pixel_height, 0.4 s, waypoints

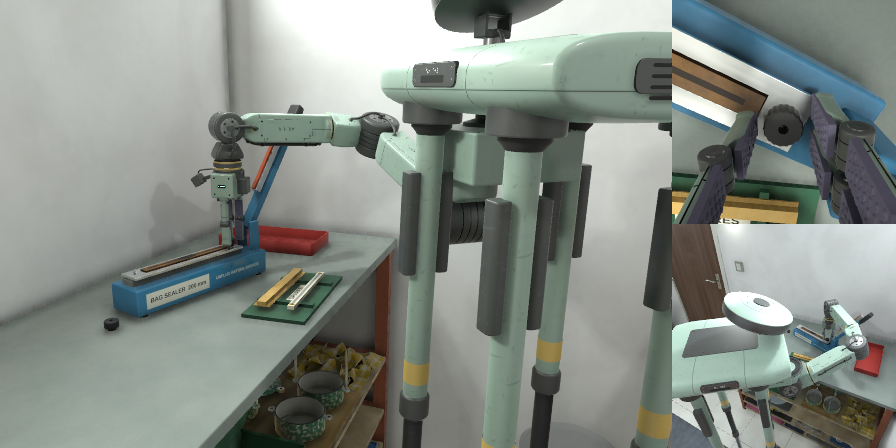R -241 333 1236, 0 100 0, 17 0 99, 36. Base. Camera 436, 0 24 97, 100 -1 0

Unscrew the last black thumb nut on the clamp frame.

R230234103500560500481
